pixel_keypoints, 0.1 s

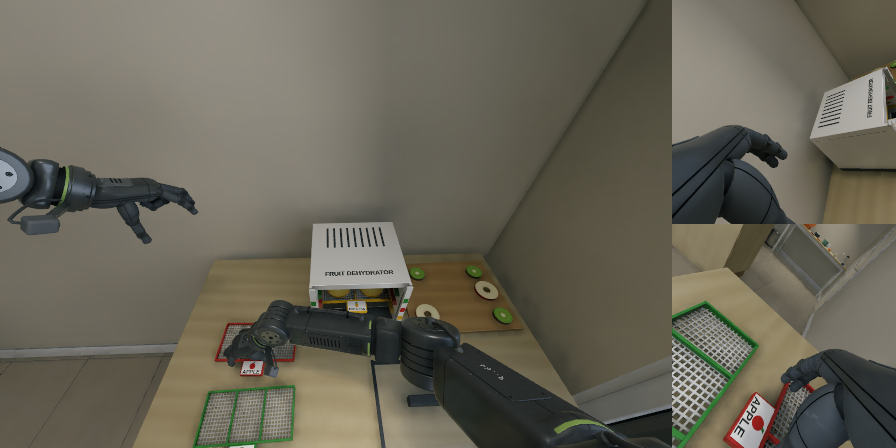R -216 344 606, 0 75 67, -100 0 0, 76, tips 13 -5 105, 20 84 105, 5 83 105, -8 33 55, -18 33 50. L -309 -3 445, 15 63 76, -68 62 -38, 77, tips 13 6 104, 20 -84 105, 5 -84 105, -8 -33 55, -18 -33 50. Base. Camera 718, 0 -74 -67

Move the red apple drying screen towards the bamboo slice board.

R399672501430701501395702501t500500500i500500500m500500500r500500500l499500499 L275421503305522502354474502t500501500i500499500m500500500r500500499l500500500
